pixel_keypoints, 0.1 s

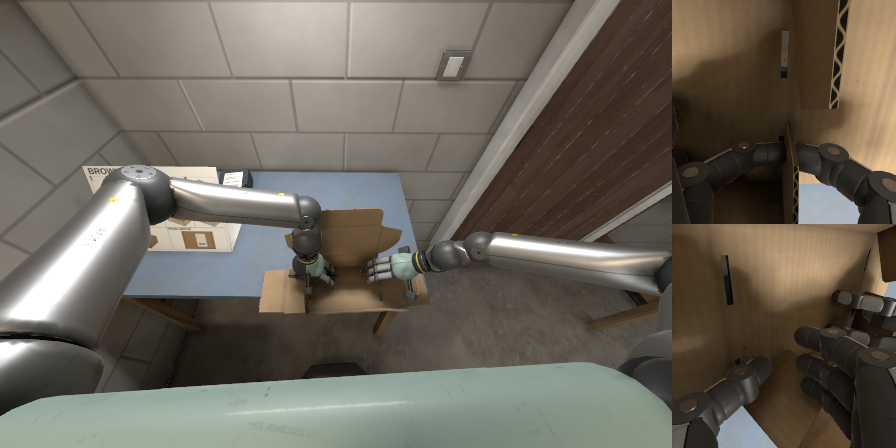R 123 162 716, -71 35 61, -70 -31 -64, 18, tips 0 -19 145, 23 17 147, 0 17 146, -23 20 147. L -87 181 731, -6 63 77, -100 -3 -6, 0, tips 0 11 129, 23 -80 144, 0 -5 130, -23 -84 142. Base. Head -3 52. Camera 707, 0 -62 -79

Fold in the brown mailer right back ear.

R579562501549578503540575495t500497500i500503500m500503500r500502500 L474558517470583513476583515t500490495i500502501m500516489r500506503 B500500500 E499499
